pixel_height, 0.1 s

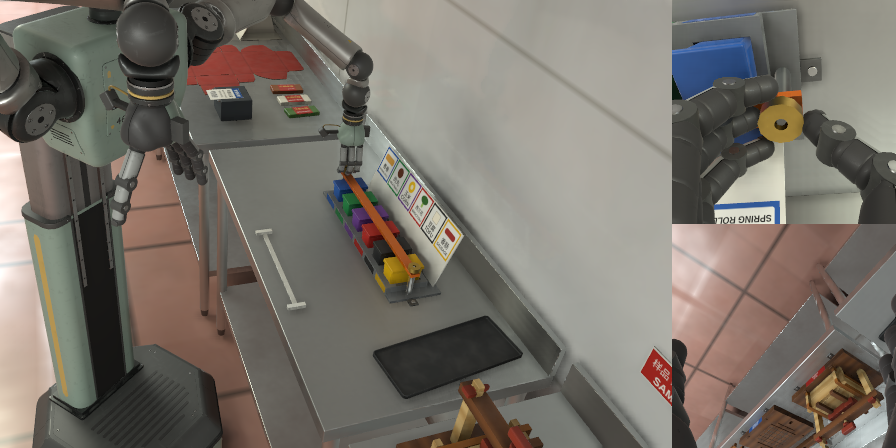R -200 553 815, 0 100 0, 50 0 87, 126, tips 0 -75 145, 23 74 147, 0 74 147, -23 74 147. L 141 1002 1696, 0 100 -1, -17 1 98, 25, tips 0 20 144, 23 -13 144, 0 -22 147, -23 -13 144. Base. Camera 1101, 6 58 81, 99 -11 0

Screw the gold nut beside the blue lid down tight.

R156190548500500500500i500500500m500500500r500500500 L345165099500559500485t500490497i500501500m500510497r500500500 B500500500
